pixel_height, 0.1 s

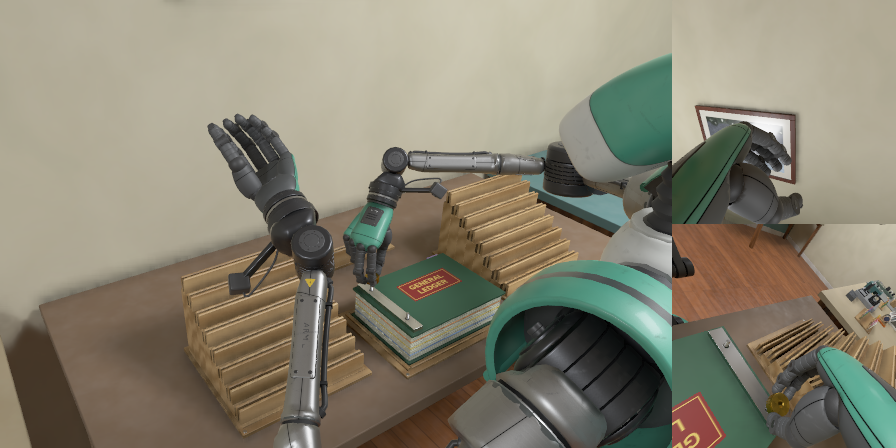R 83 623 931, 1 100 -1, -51 0 -86, 20, tips 16 27 124, 24 61 126, 6 63 125, -10 43 56, -22 42 51. L -150 269 737, -63 -73 28, -4 -32 -95, 34, tips 15 -22 125, 21 -71 125, 4 -72 126, -13 -72 121, -28 -74 110. Base. Camera 738, 1 48 88, 100 -2 0

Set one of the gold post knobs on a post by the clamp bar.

R372276111500497500485t501512497i499493498m500495498r500499501l501500500 L220132470500500500499t500500500i500500500m500499500l500500500
